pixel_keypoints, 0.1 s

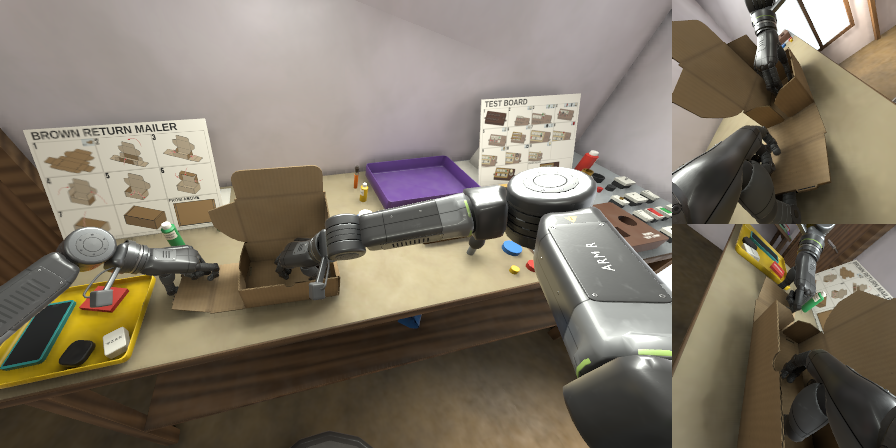R -87 130 624, 0 61 79, -95 -24 19, 49, tips 14 19 123, 23 83 125, 6 83 125, -10 40 65, -21 39 58. L -331 148 615, 7 67 74, -90 36 -24, 31, tips 16 -15 108, 16 -79 108, 6 -44 74, -10 -40 66, -21 -39 60. Base. Camera 542, 2 -73 -69

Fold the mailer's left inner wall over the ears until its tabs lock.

R459546520481589514453577519t501491501i500501501m500499500r500500500l500500500 L338536465357586474376575470t500500500i500500500m500500500r500500500l500500500 B500500500
